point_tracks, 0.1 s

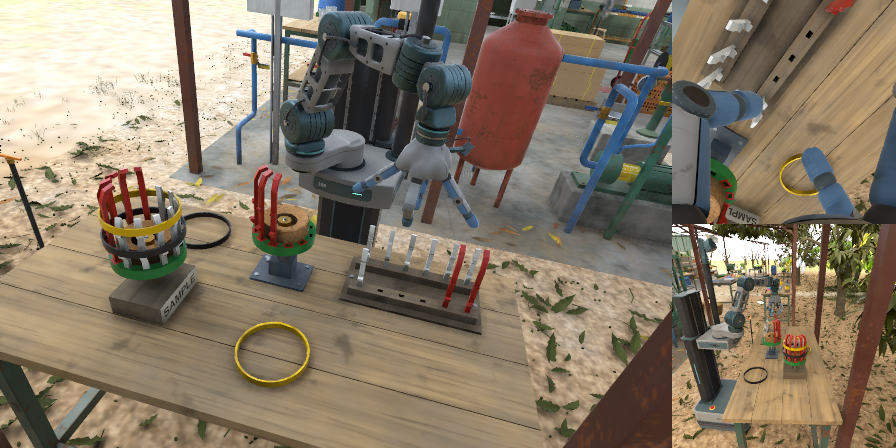R 159 -28 868, -11 82 56, -37 49 -79, 54, tips 0 -37 157, 124 0 139, 0 36 157, -124 0 138. Base. Camera 714, 10 -82 -56
0: (424.4, 157.8, 0.801)
1: (415.0, 202.0, 0.897)
2: (406.9, 218.3, 0.839)
3: (0.000, -0.037, 0.157)
4: (0.124, 0.000, 0.139)
5: (0.000, 0.036, 0.157)
6: (-0.124, 0.000, 0.138)
base: (0.000, 0.000, 0.000)

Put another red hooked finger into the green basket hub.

0: (451.4, 173.3, 0.812)
1: (439.6, 215.4, 0.908)
2: (433.4, 232.5, 0.850)
3: (0.000, -0.036, 0.157)
6: (-0.124, 0.000, 0.139)
